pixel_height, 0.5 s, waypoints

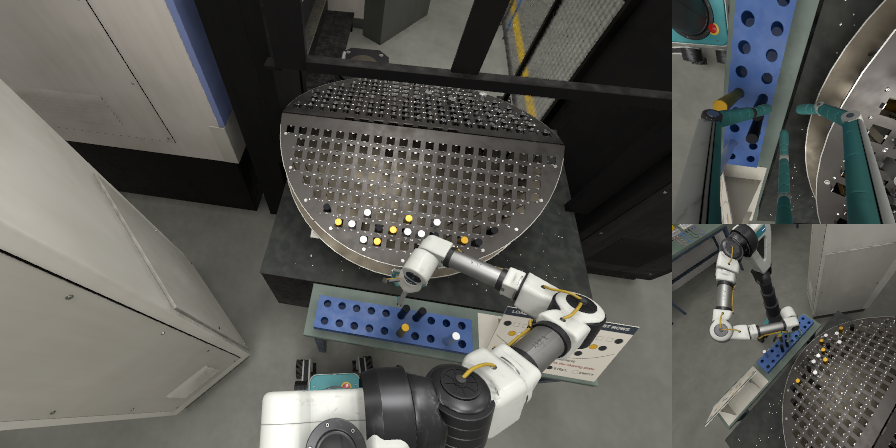R 235 1148 350, 1 100 7, 41 -7 91, 43, tips 0 -28 199, 24 14 199, -24 14 199. Base. Camera 1363, 0 88 48, 100 0 0

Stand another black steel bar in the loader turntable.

R407305183493500502501t500499499i500500500m500500500 B500500500
